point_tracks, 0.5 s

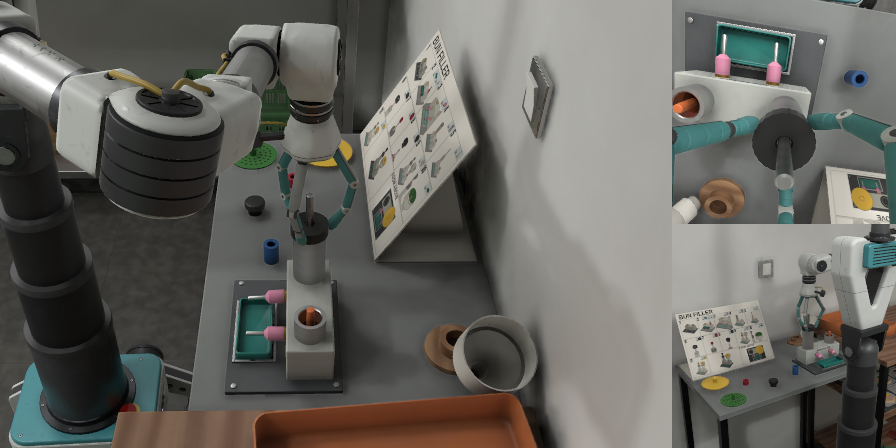R -41 3 1176, -3 76 64, 32 -60 73, 52, tips 0 -33 198, 29 15 199, -27 18 199. Camera 897, 3 -77 -64
0: (309.7, 161.3, 1.099)
1: (300.3, 239.3, 1.150)
2: (316.7, 211.0, 1.202)
3: (0.000, -0.033, 0.198)
4: (0.029, 0.015, 0.199)
5: (-0.027, 0.018, 0.199)

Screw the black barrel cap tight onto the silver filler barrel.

0: (309.6, 160.7, 1.099)
1: (303.3, 235.9, 1.154)
2: (313.8, 212.9, 1.197)
3: (0.000, -0.011, 0.193)
4: (-0.001, 0.003, 0.189)
5: (-0.002, -0.003, 0.189)
